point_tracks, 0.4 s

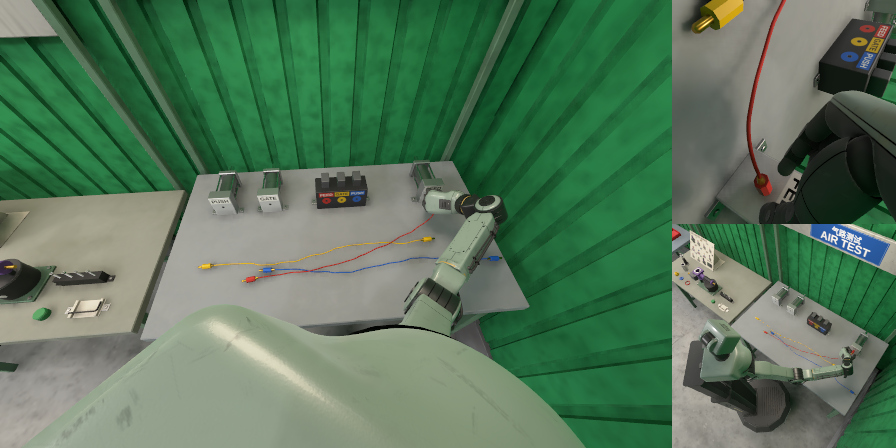R 383 -98 943, 28 -36 89, -95 2 31, 18, tips 20 30 149, 20 82 150, 8 52 88, -13 48 79. Base. Head 43 54. Camera 790, 0 -58 -81
0: (438.6, 206.7, 0.836)
1: (440.9, 197.1, 0.937)
2: (430.2, 197.6, 0.949)
3: (0.020, 0.030, 0.149)
4: (0.020, 0.082, 0.150)
5: (0.008, 0.052, 0.088)
6: (-0.013, 0.048, 0.079)
base: (0.000, 0.000, 0.000)
head: (0.754, 0.949)

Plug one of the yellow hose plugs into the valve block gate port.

0: (433.5, 208.8, 0.799)
1: (443.4, 202.8, 0.892)
2: (432.5, 200.8, 0.908)
3: (0.019, 0.030, 0.149)
5: (0.007, 0.052, 0.089)
